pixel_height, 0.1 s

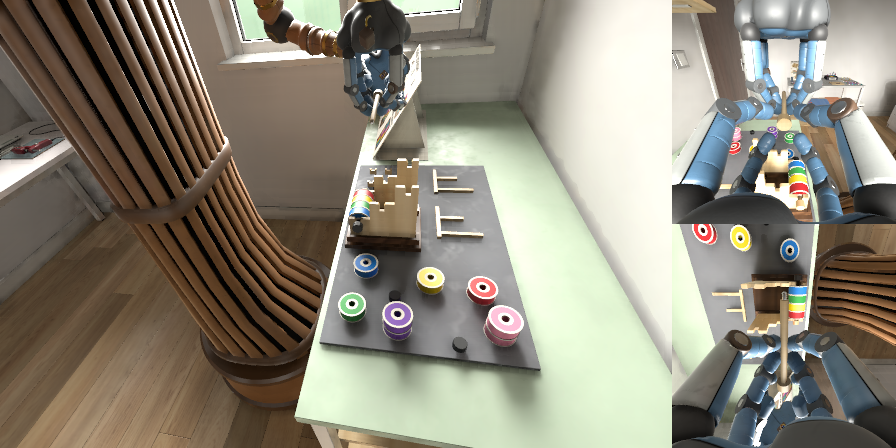R 53 262 653, 0 100 -2, -57 1 82, 16, tips 0 -18 179, 17 1 179, 0 18 179, -17 -1 178. L 68 265 734, -18 0 -98, -70 -71 13, 43, tips 0 31 179, 33 0 179, 0 -32 179, -33 0 179. Base. Camera 602, -7 66 75, 99 11 0

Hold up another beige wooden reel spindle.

R374104340500500500496t500501500i497497499m498498499r502503499 L377092336500500500489t500494500i495500500m500506500r506500500 B500500500
